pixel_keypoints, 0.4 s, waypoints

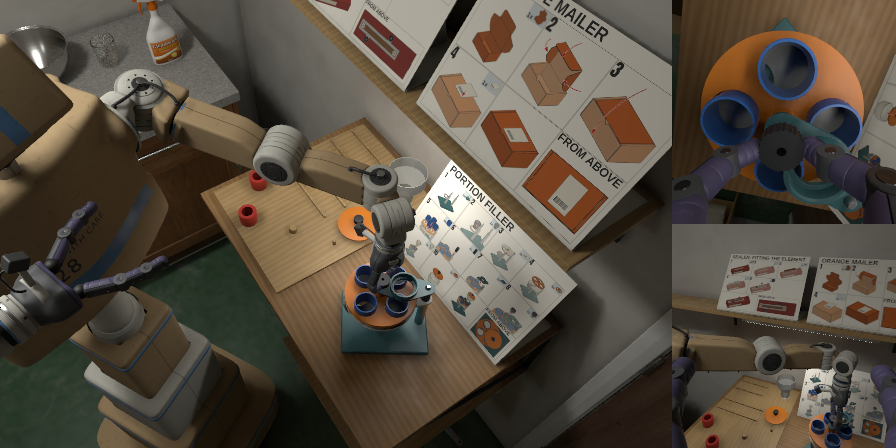R -292 17 744, 61 -61 51, 79 50 -36, 126, tips 0 -74 146, 0 74 147. L 106 124 1205, 0 57 82, 65 -63 44, 24, tips 0 19 145, 0 -21 146. Base. Camera 1289, 0 -57 -82

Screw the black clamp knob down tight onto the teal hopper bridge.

R209605500254479500322559500 L551540500553582493540582509t500477489i500539479 B500500500
